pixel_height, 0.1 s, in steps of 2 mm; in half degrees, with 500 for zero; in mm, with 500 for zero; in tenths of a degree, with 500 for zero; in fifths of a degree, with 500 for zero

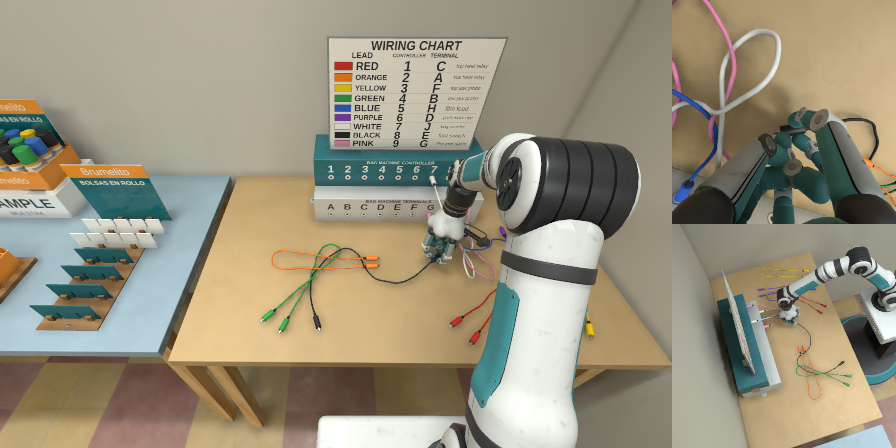R 286 678 561, -7 99 -10, -95 -4 30, 18, tips 0 24 107, 22 -8 148, 11 14 144, 4 -7 126, 22 9 80. Base. Head 0 45. Camera 1557, 0 71 71, 100 0 0

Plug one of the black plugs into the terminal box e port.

R426244438500478500506t500504494i496507498m501494498r506493489l498498513 B500500500
